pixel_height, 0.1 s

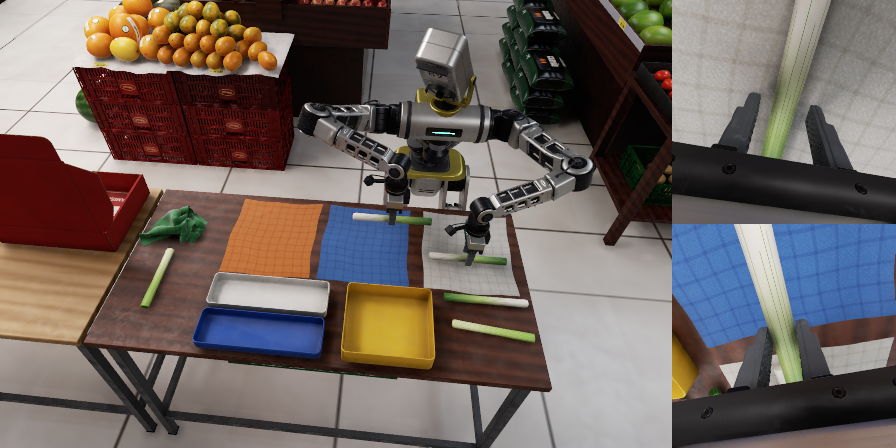R 180 1023 1010, 0 100 0, 10 0 99, 24. L 430 1131 943, 0 100 0, 10 0 99, 45. Base. Camera 1159, 0 72 69, 100 0 0

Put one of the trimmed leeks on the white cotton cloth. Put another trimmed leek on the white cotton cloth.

R395217135500500500490 L470251059 B500500500
